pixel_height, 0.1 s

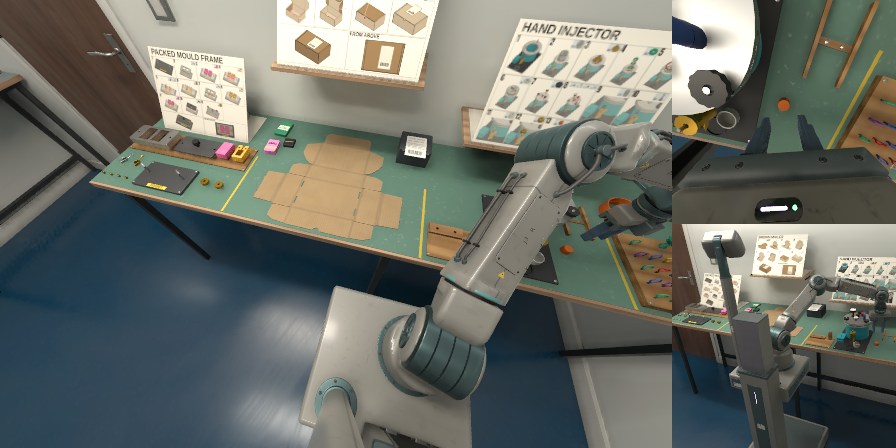R 718 541 302, 0 100 0, 100 0 10, 38. Base. Camera 635, 0 85 53, 100 0 0

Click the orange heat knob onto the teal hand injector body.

R592236086500452499500 B500500500
